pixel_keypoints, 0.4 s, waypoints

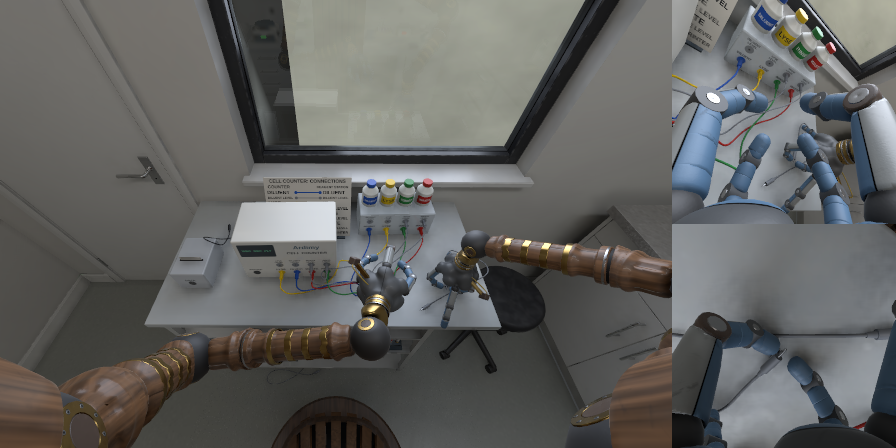R 407 240 997, 0 64 77, -95 -25 21, 20, tips 0 -20 163, 146 0 157, 0 20 163, -146 0 157. L 151 111 787, 29 -42 86, 10 -88 -47, 57, tips 0 38 178, 38 0 179, 0 -38 179, -38 0 179. Base. Head 0 50. Camera 1755, 0 -64 -77

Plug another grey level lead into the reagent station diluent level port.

R619571500612596502604593498t500509500i499500500m500491500r500500500 L544594500553541503548569498t500500500i500500500m500500500r500500500 B500500500
